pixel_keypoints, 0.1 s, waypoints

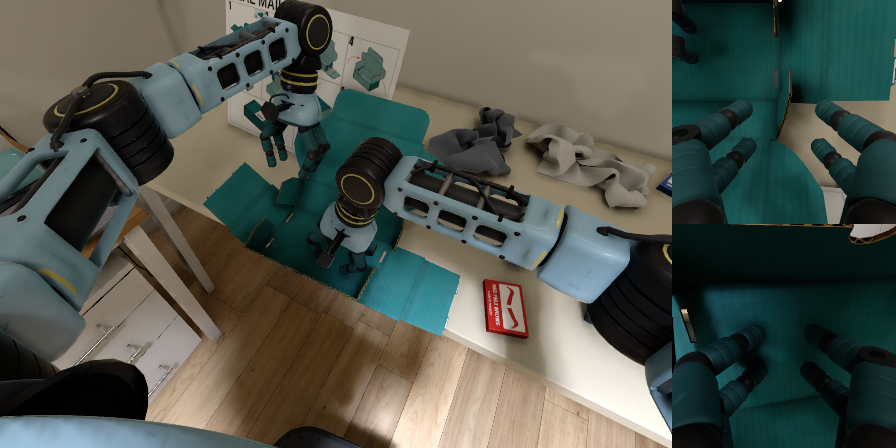R 3 53 592, -18 53 83, -87 -48 12, 30, tips 19 -23 131, 19 24 131, -19 23 131, -19 -23 131. L -81 -115 622, -14 80 58, -88 -37 29, 49, tips 19 33 131, 19 -33 131, -19 -33 131, -19 33 131. Base. Head 20 52. Camera 1302, 0 -62 -79

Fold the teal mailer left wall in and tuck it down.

R515494516514558514487536514t501492502i500500500m500500500r500494502 L458332529439416527471434525t500501500i500500500m500500500r500500500 B500500500 E499500
